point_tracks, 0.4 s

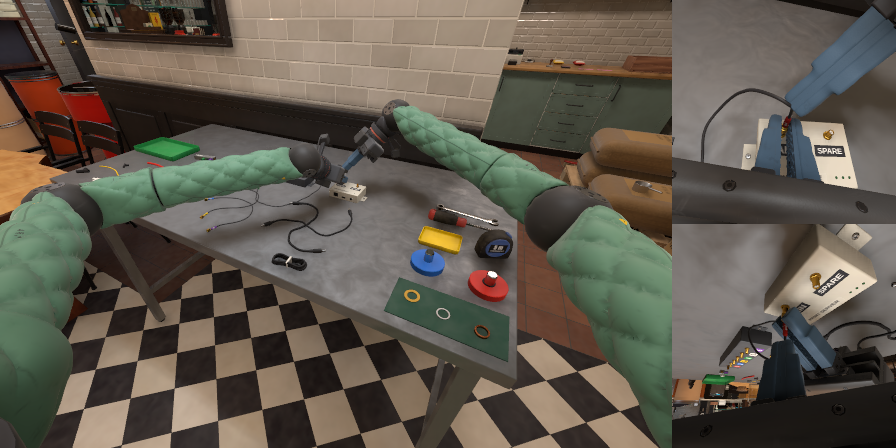R 34 -184 890, -67 61 42, 20 69 -69, 0. L 21 -147 909, 50 9 86, 80 35 -49, 7. Camera 464, 0 -81 -59
0: (373.4, 137.5, 0.840)
1: (345.1, 163.6, 0.897)
2: (346.5, 167.1, 0.883)
10: (321.4, 168.3, 0.805)
11: (344.7, 178.9, 0.902)
12: (337.9, 176.6, 0.916)

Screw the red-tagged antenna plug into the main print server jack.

0: (374.0, 137.7, 0.841)
1: (345.7, 163.8, 0.898)
2: (347.1, 167.2, 0.884)
10: (313.8, 164.4, 0.831)
11: (343.1, 179.1, 0.906)
12: (339.8, 176.6, 0.920)
